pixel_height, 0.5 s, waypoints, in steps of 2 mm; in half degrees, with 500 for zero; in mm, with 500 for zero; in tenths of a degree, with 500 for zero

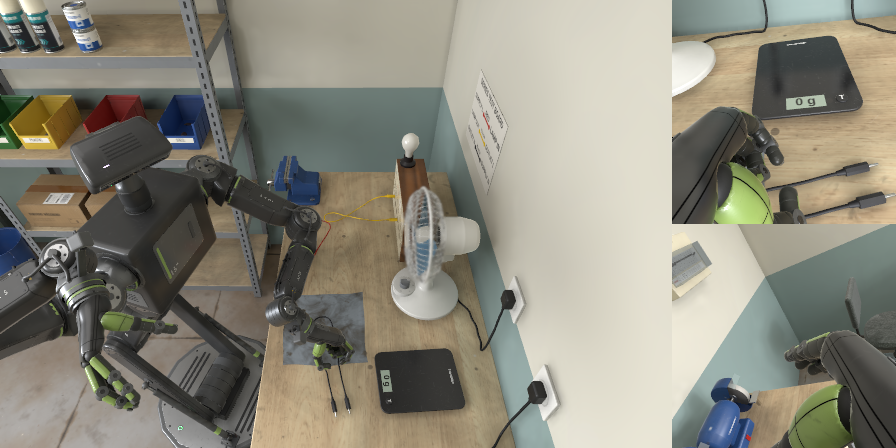R -290 603 311, 87 45 -19, -19 -5 -98, 96, tips 15 -12 123, 21 106 124, 4 106 125, -13 107 122, -28 104 102. L -19 1073 532, 14 88 -45, -94 -2 -33, 11, tips 18 -28 106, 18 -66 108, 7 -43 74, -10 -41 66, -21 -39 59. Base. Camera 1977, -1 71 71, 100 2 0

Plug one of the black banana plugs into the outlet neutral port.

R151360687t500500500 L332396435499520497501t500500500i500500500m500500500r500500500l500500500 B500500500
